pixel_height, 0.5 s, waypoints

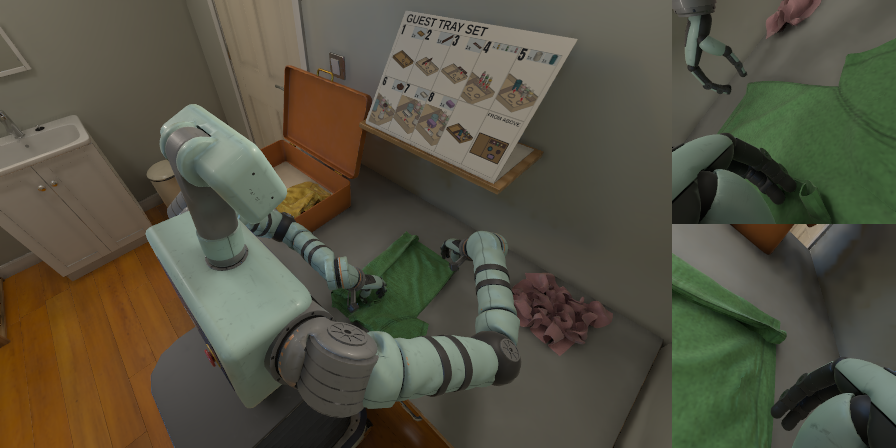R 294 787 577, 0 100 0, -23 0 97, 30, tips 13 18 104, 18 61 105, 4 61 105. L 52 814 477, -1 100 0, -90 -1 -44, 35, tips 13 -15 104, 18 -63 105, 3 -63 105. Base. Camera 836, -5 72 69, 100 7 0

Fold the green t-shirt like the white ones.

R448261043500500500501t500500500i500500500m500500500 L387308029499518500490t500492499i500506499m500503499 B500500500
